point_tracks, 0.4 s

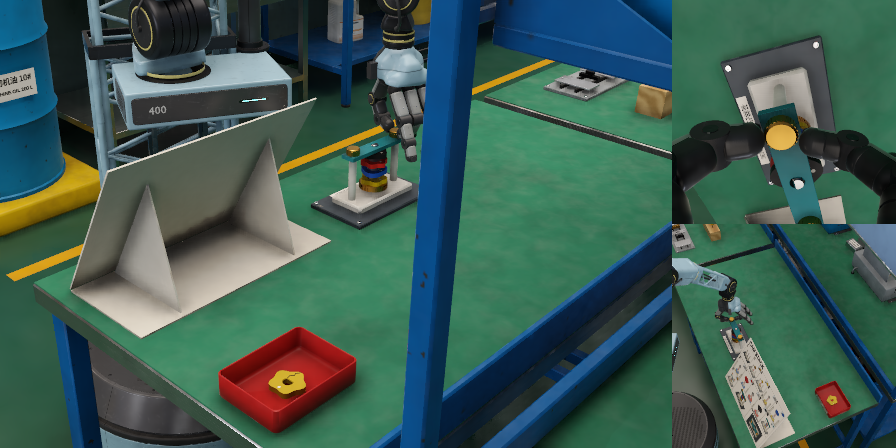R 117 -178 1736, 0 89 45, 50 39 -78, 25, tips 0 -27 158, 30 99 175, 0 21 159, -30 99 175. Base. Camera 1640, 2 -88 -47
0: (396.4, 72.9, 1.682)
1: (388.5, 128.8, 1.754)
2: (400.9, 135.9, 1.719)
3: (0.000, -0.027, 0.158)
4: (0.030, 0.099, 0.175)
5: (0.000, 0.021, 0.159)
6: (-0.030, 0.099, 0.175)
base: (0.000, 0.000, 0.000)

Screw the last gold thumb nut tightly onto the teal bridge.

0: (396.9, 73.5, 1.681)
1: (383.0, 131.2, 1.744)
2: (408.4, 133.8, 1.730)
3: (0.000, -0.029, 0.158)
4: (0.030, 0.118, 0.163)
5: (0.000, 0.025, 0.160)
6: (-0.030, 0.117, 0.163)
